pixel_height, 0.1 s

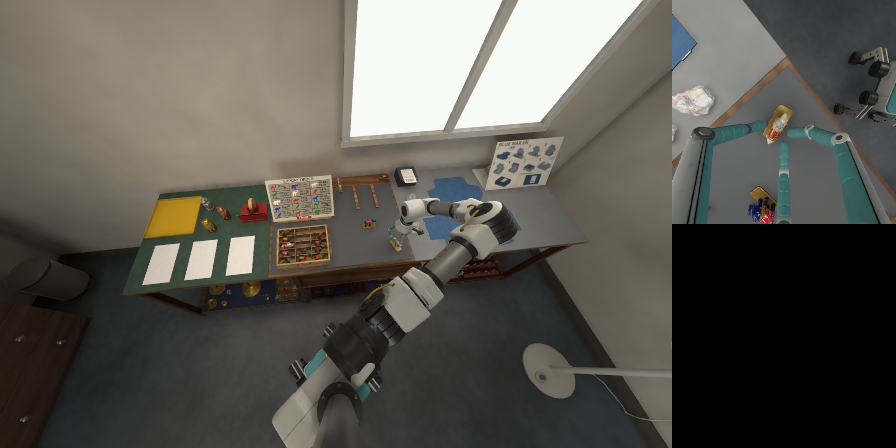R 316 1063 546, 0 100 0, -90 0 -44, 30, tips 0 -38 200, 11 6 200, -11 7 200. Base. Head -44 58. Camera 1141, 0 85 52, 100 0 0

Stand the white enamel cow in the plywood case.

R395242057500500500499t500500500i500500500m500500500 B500500500 E501500
